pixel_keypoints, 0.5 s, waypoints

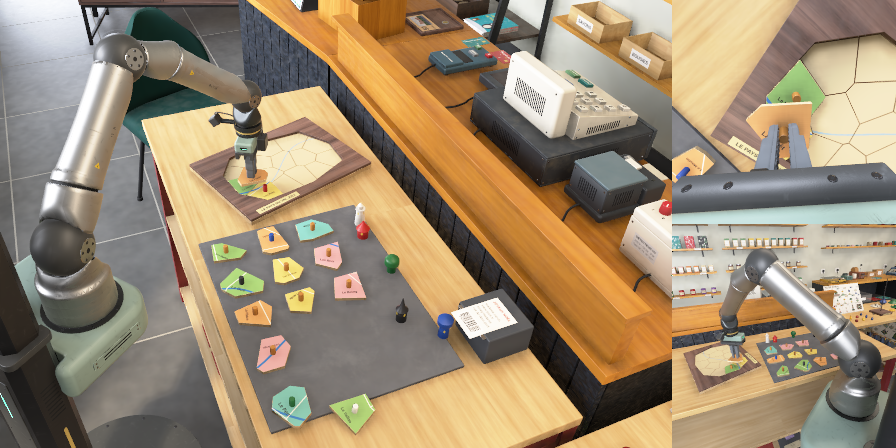R -221 -138 1781, -1 77 64, 14 -64 76, 10. Base. Camera 1134, 1 -76 -65

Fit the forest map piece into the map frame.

R397343539400402540401396535 B500500500
